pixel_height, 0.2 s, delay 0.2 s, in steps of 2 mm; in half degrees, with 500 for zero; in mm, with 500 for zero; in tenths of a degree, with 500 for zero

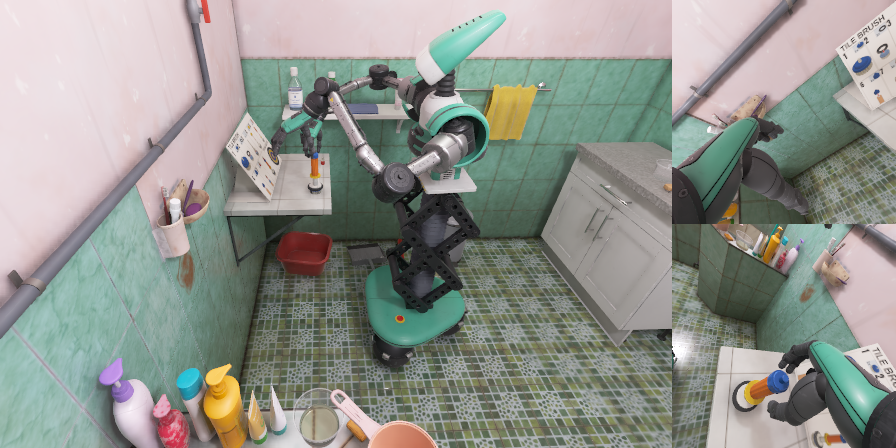R -91 645 1407, 0 100 -2, -49 -1 -87, 50, tips 15 14 124, 24 79 125, 6 80 125, -10 40 66, -21 39 60. L -128 464 1034, 0 100 0, 100 0 2, 96, tips 15 12 123, 21 -106 124, 4 -106 125, -13 -107 122, -28 -104 102. Base. Camera 1660, 0 59 81, 100 -1 0

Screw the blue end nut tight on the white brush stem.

R313152506500399499501t500500500i500500500m500501500r500500500l500500500 L294149598 B500500500
